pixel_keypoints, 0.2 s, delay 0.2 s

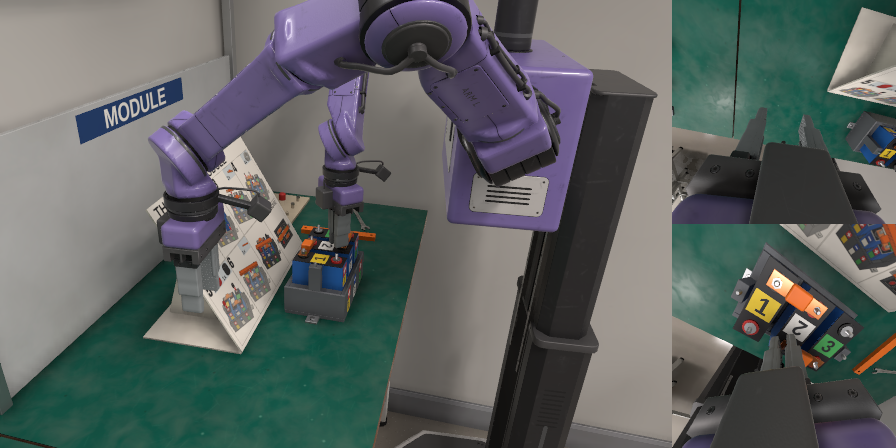R 6 29 1079, -2 90 44, -50 -39 77, 9. L -189 95 758, -3 90 44, 18 -42 89, 46. Base. Camera 1435, 3 -90 -44

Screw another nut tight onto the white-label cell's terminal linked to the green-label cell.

R503437501503524503499516500 L358484500 B500500500
